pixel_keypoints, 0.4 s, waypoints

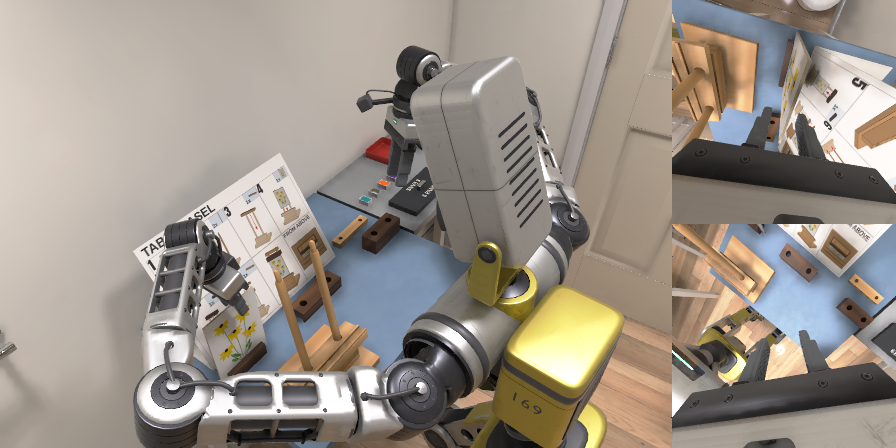R 119 -96 1019, -12 87 48, -23 -50 84, 42. L -194 152 996, 21 61 77, -80 -35 49, 34. Base. Camera 1722, -5 -77 -64

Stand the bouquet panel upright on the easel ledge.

R571336500 L375570505390611505410629505
